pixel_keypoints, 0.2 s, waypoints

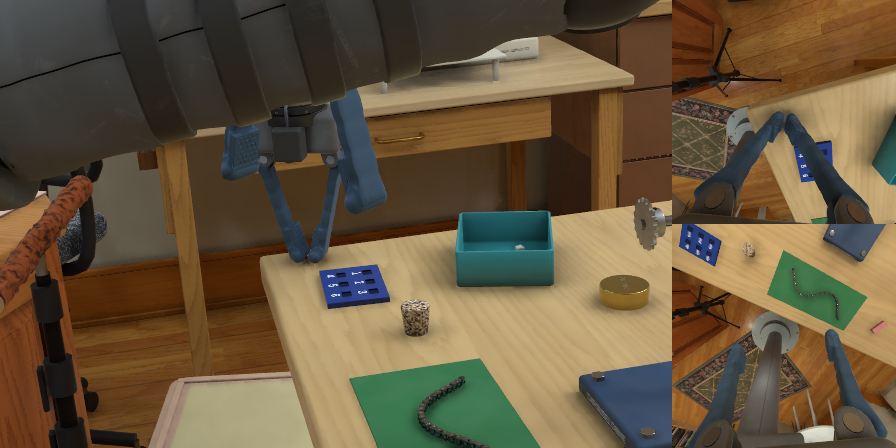R -28 -35 842, 7 94 34, 70 20 -69, 124. L -31 28 1262, 7 94 34, 96 2 -27, 4. Camera 468, -8 -94 -34

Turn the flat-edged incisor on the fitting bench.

R448193500 L458385502479537503455537501
